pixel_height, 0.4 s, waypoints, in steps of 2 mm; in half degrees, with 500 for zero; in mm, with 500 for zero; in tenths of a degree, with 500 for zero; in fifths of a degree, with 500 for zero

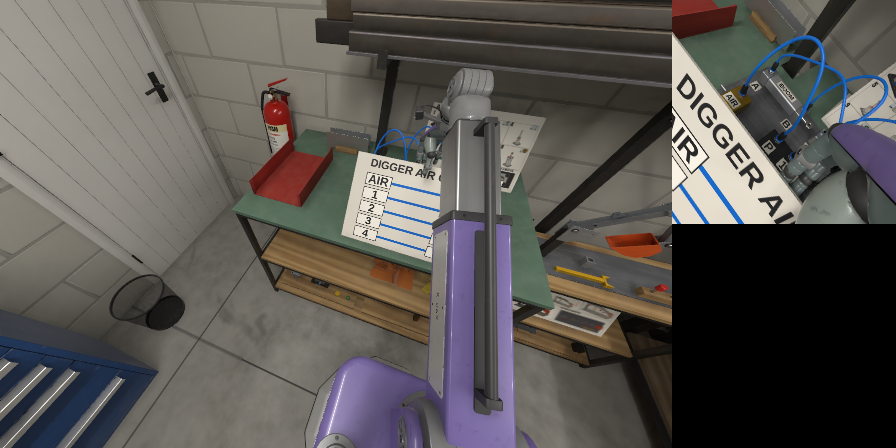R 256 401 554, -7 94 -32, 8 33 94, 45, tips 15 18 121, 21 77 123, 4 78 123, -12 78 119, -28 79 107. Base. Head 20 50. Camera 1487, 0 77 64, 100 0 0

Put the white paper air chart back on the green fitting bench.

R425155565500500500501t500500500i500500500m500500500r500500500l500500500 B500500500
